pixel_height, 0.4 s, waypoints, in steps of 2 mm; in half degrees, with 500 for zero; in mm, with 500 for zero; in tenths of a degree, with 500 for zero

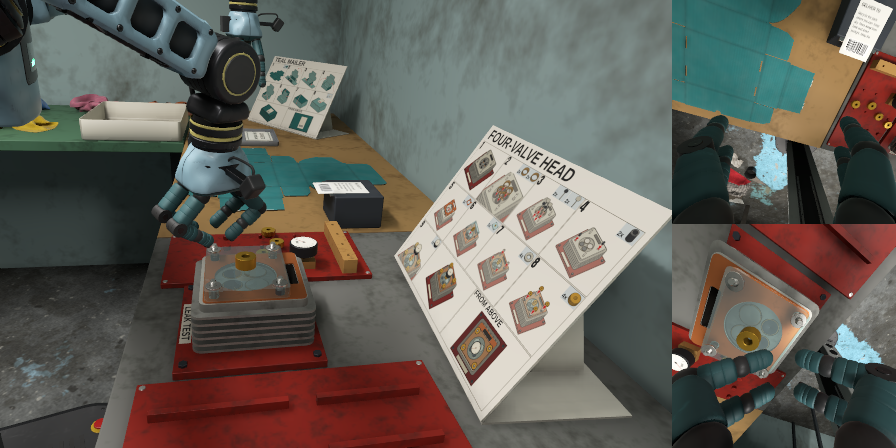R -143 270 564, -9 99 10, -72 0 -70, 18, tips 19 -17 109, 19 17 109, -19 17 109, -19 -17 109. L -197 123 1111, 0 100 0, 48 0 -88, 112, tips 19 66 131, 19 -66 131, -19 -66 131, -19 66 131. Base. Camera 1213, 3 38 92, 100 -7 0

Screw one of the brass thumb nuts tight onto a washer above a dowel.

R212234475500500500501t500500500i500500500m500500500r500500500 L243076545 B500500500
